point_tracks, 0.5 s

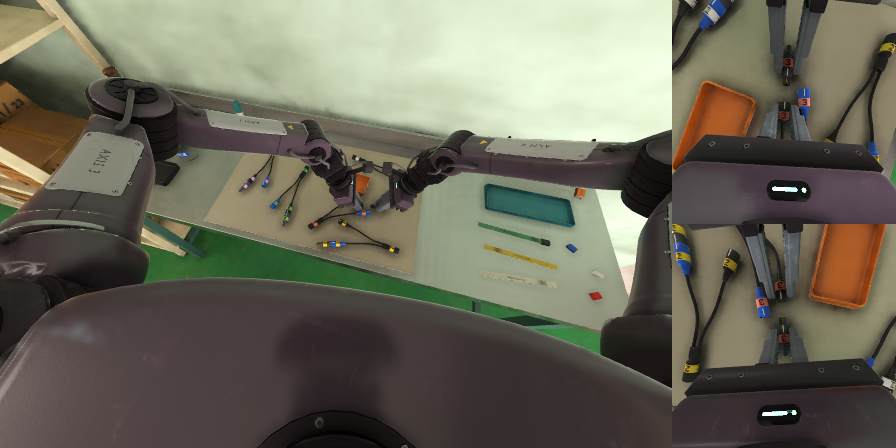R 141 -60 714, -45 37 81, 7 -89 45, 15. L 71 -65 717, 45 43 78, -8 89 -45, 16. Base. Camera 628, 0 -45 -89
0: (405.8, 185.0, 0.617)
1: (379.3, 208.9, 0.707)
2: (379.1, 199.7, 0.722)
10: (340.9, 181.3, 0.623)
11: (356.9, 207.7, 0.709)
12: (357.3, 198.1, 0.725)
base: (0.000, 0.000, 0.000)

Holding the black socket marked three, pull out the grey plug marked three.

0: (406.5, 185.0, 0.617)
1: (379.8, 206.9, 0.710)
2: (379.7, 201.6, 0.719)
10: (340.8, 181.2, 0.624)
11: (356.9, 205.5, 0.713)
12: (357.1, 200.2, 0.722)
base: (0.000, 0.000, 0.001)
